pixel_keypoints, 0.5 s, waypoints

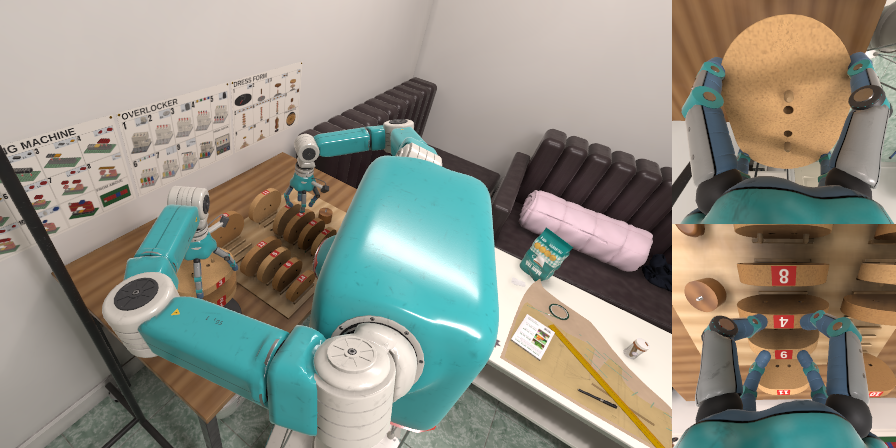R -120 -68 1225, -14 76 63, -97 1 -23, 51, tips 0 -33 123, 32 0 123, 0 32 123, -32 0 124. L -333 116 886, -12 75 65, 97 -6 25, 126, tips 0 79 119, 74 0 121, 0 -72 122, -75 0 121. Base. Camera 917, 13 -75 -65

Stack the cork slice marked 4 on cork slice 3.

R467426502476470502453470501t500500500i501500500m500500500r500500500 L360526515395573511337579515t499454506i449507502m495557499r569506496 B500500500
